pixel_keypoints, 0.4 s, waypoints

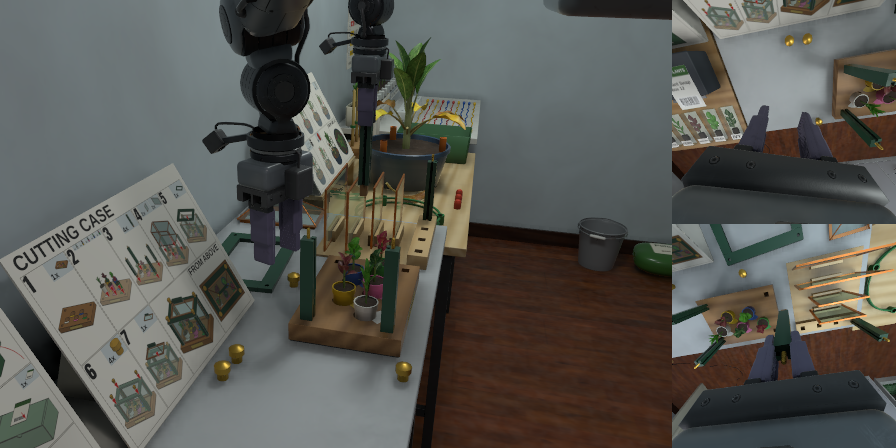R 61 -209 1166, -2 92 38, 24 -36 90, 21. L -77 30 778, -2 93 38, 55 -30 78, 42. Base. Camera 571, 3 -92 -38

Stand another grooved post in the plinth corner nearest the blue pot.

R507286479505382487507379471 L440401500 B500500500
